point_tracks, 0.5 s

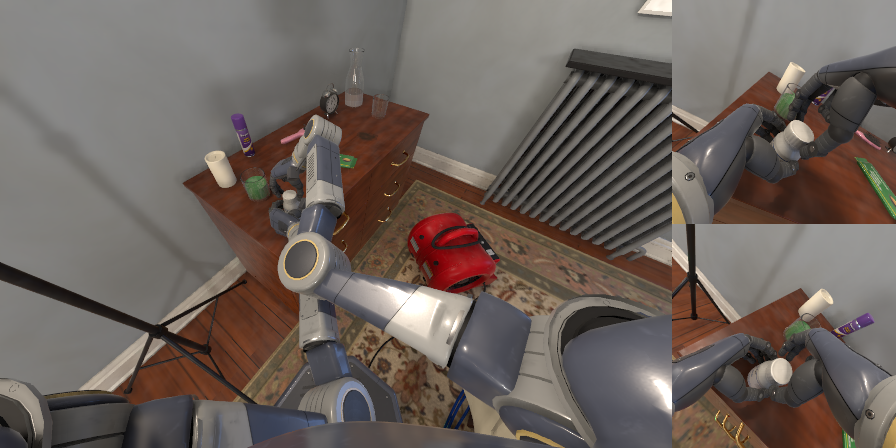R -141 -89 678, 0 62 79, -94 -27 22, 50, tips 16 14 124, 24 79 126, 6 79 125, -10 41 65, -21 39 59. L -141 -59 706, 11 -47 88, 99 12 -7, 45, tips 15 -17 124, 21 -76 125, 4 -77 125, -12 -74 122, -27 -73 110. Camera 578, 0 -62 -79
0: (280.6, 160.5, 0.583)
1: (298.6, 196.5, 0.670)
2: (278.1, 190.9, 0.685)
3: (0.016, 0.014, 0.124)
4: (0.024, 0.079, 0.126)
5: (0.006, 0.079, 0.125)
6: (-0.010, 0.041, 0.065)
7: (-0.021, 0.039, 0.059)
10: (277.3, 222.0, 0.601)
11: (300.3, 205.5, 0.704)
12: (280.2, 203.2, 0.709)
13: (0.015, -0.017, 0.124)
14: (0.021, -0.076, 0.125)
15: (0.004, -0.077, 0.125)
16: (-0.012, -0.074, 0.122)
17: (-0.027, -0.073, 0.110)

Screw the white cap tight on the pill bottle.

0: (281.2, 160.3, 0.583)
1: (300.3, 192.7, 0.679)
2: (277.1, 194.6, 0.674)
3: (0.015, 0.014, 0.124)
4: (0.024, 0.080, 0.126)
6: (-0.010, 0.041, 0.066)
7: (-0.021, 0.039, 0.060)
10: (277.5, 222.2, 0.603)
11: (298.1, 205.6, 0.707)
12: (282.5, 203.8, 0.710)
13: (0.012, -0.050, 0.115)
14: (0.021, -0.059, 0.122)
15: (0.004, -0.067, 0.123)
16: (-0.012, -0.069, 0.121)
